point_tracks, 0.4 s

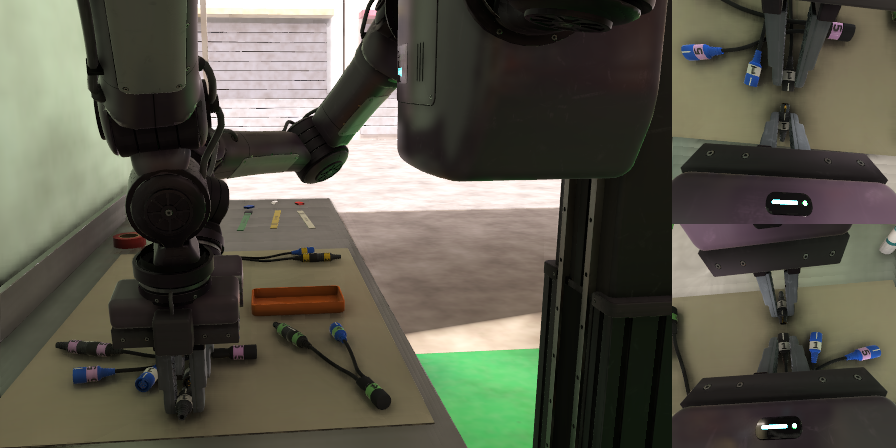R -154 152 683, 9 88 -47, -99 3 -12, 16. L -147 169 623, -2 92 38, 99 -3 12, 15. Base. Camera 1136, 0 -98 -22
0: (192.7, 263.3, 0.740)
1: (207.6, 364.2, 0.686)
2: (173.2, 366.2, 0.681)
10: (174.8, 287.1, 0.577)
11: (201.8, 395.2, 0.625)
12: (165.5, 397.3, 0.621)
base: (0.000, 0.000, 0.000)

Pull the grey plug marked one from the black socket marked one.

0: (192.8, 263.6, 0.740)
1: (199.9, 365.0, 0.684)
2: (180.8, 366.1, 0.682)
10: (175.0, 286.7, 0.577)
11: (194.4, 395.2, 0.624)
12: (173.4, 396.4, 0.622)
